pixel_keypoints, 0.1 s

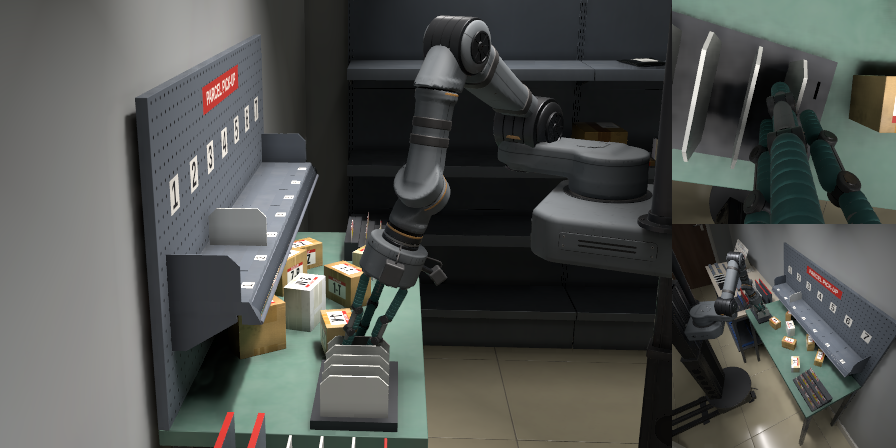R 37 206 1527, -34 89 29, -78 -44 44, 28. Camera 706, -1 -96 -29

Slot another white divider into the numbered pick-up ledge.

R545587500526683504516674496
